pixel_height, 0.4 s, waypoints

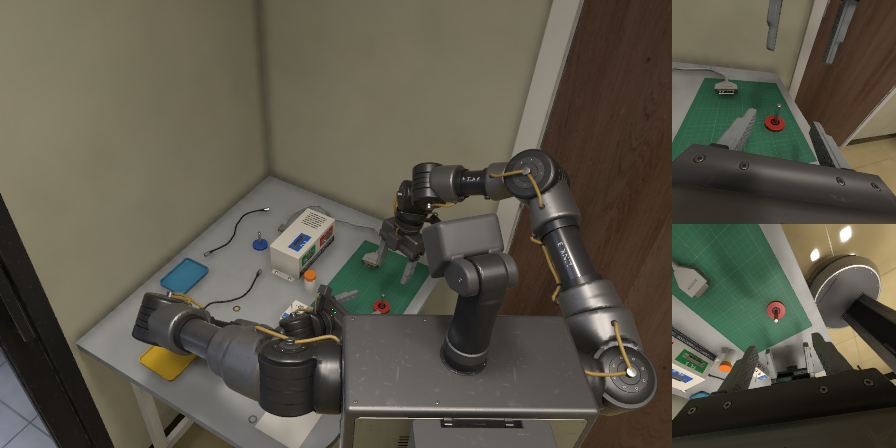R 165 1049 1017, -19 97 -16, 65 0 -76, 75. L 96 1126 966, 76 23 61, 62 0 -78, 75. Base. Camera 1200, 2 66 75, 100 -2 0

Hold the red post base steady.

R386287076497504503500 L362307057500500500500 B500500500
